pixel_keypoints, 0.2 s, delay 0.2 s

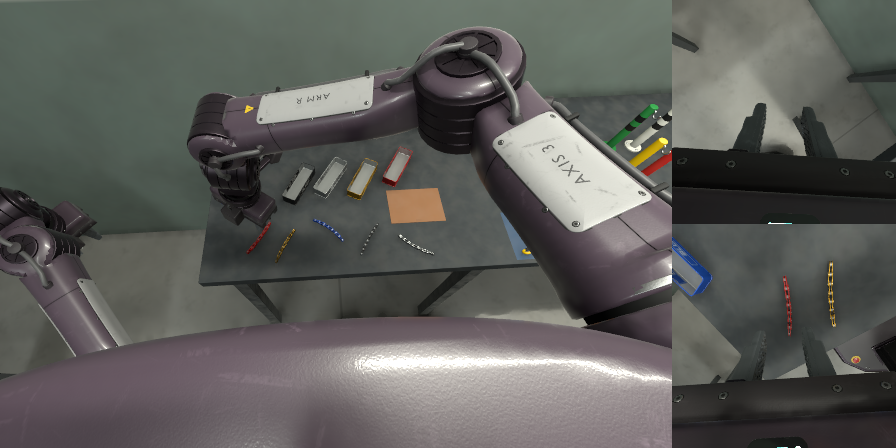R -180 -9 650, -12 37 92, 86 50 -9, 36. L -525 39 639, -21 24 95, 63 -71 32, 36. Camera 1464, 0 -47 -88

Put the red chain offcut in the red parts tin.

R410467549 L224519550
